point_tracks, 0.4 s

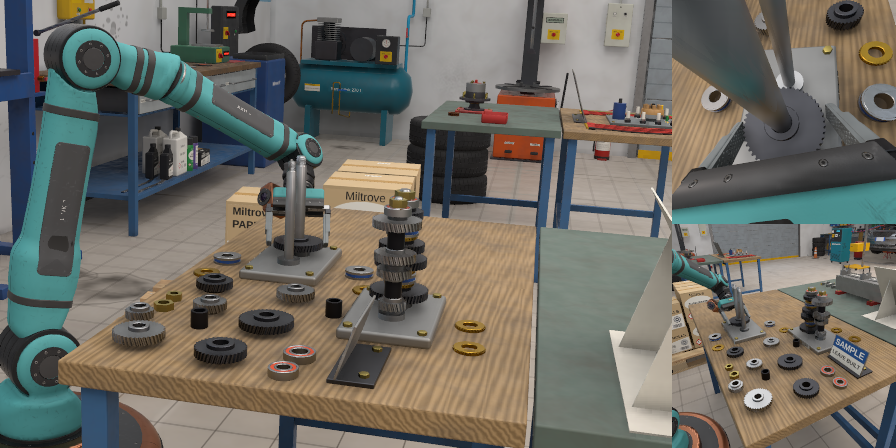R -83 34 1971, 0 85 -53, -100 -4 -5, 110. Base. Camera 536, 5 -97 -23
0: (297.7, 192.3, 2.034)
1: (326.6, 239.8, 1.974)
2: (266.0, 237.8, 1.967)
base: (0.000, 0.000, 0.000)

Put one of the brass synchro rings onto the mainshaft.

0: (286.6, 178.8, 2.088)
1: (314.5, 224.6, 2.028)
2: (255.5, 222.6, 2.021)
